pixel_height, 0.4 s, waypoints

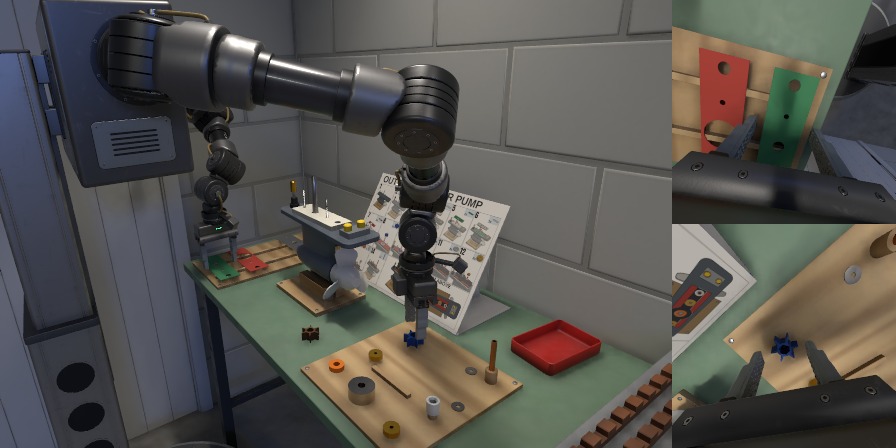R 146 514 814, 0 100 0, 16 0 -99, 58. L -350 525 1192, 0 100 0, -82 0 -57, 74. Base. Camera 560, -1 34 94, 100 3 0

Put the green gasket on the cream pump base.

R414323045 L220265020 B500500500
